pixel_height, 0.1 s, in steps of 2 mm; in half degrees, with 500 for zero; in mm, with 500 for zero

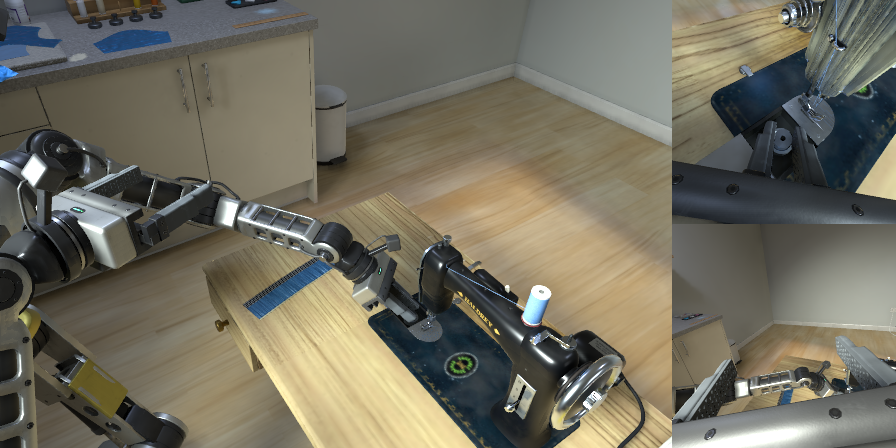R -198 342 493, 52 7 85, 85 -12 -51, 110. L 147 764 677, 73 64 -23, -30 0 -96, 19. Camera 1537, 0 63 78, 100 0 0

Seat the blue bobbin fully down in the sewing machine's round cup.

L409311384500500500494
